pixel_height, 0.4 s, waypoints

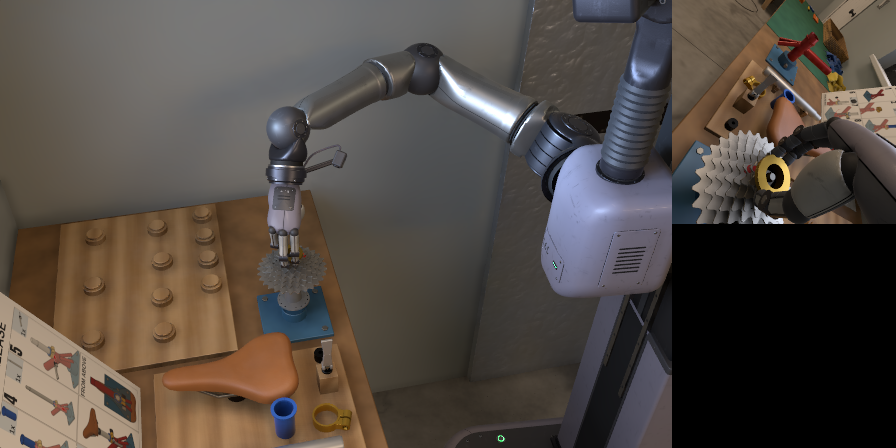R -77 883 952, 0 100 2, -9 2 -100, 33, tips 11 17 104, 21 61 105, 5 65 105, -8 34 51. Base. Camera 1044, 0 65 76, 100 1 0

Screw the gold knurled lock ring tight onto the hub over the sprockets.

R291251159498604501485t504511498i499496500m499492498r500501497 B500500500
